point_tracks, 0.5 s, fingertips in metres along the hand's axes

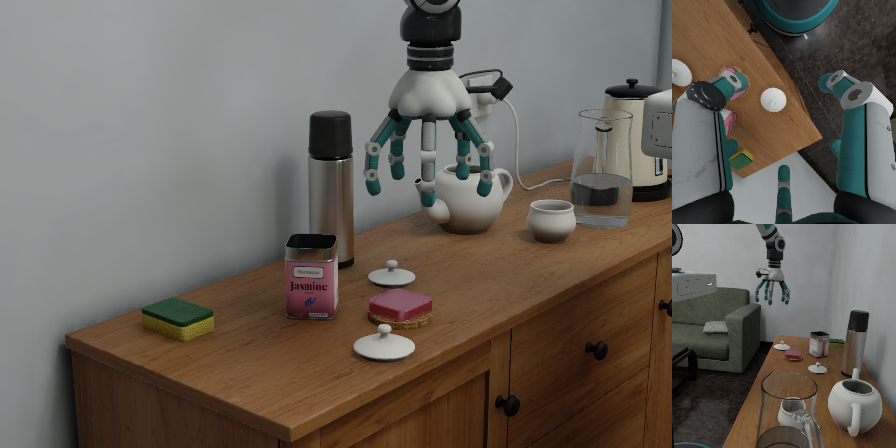R 122 -57 1471, 1 96 28, -66 22 -71, 131, tips 0 -74 147, 69 -23 147, 43 59 147, -43 59 147, -69 -23 147. Camera 621, -1 -96 -29
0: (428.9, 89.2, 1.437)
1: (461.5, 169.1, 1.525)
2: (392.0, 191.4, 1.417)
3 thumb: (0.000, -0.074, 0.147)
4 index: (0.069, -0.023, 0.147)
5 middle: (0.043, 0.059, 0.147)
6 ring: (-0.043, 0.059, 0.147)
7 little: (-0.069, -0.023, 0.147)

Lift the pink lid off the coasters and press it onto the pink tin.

0: (410.2, 139.2, 1.547)
1: (436.4, 212.8, 1.626)
2: (380.8, 232.7, 1.535)
3 thumb: (0.000, -0.066, 0.148)
4 index: (0.052, -0.017, 0.147)
5 middle: (0.032, 0.045, 0.147)
6 ring: (-0.032, 0.045, 0.147)
7 little: (-0.053, -0.017, 0.147)
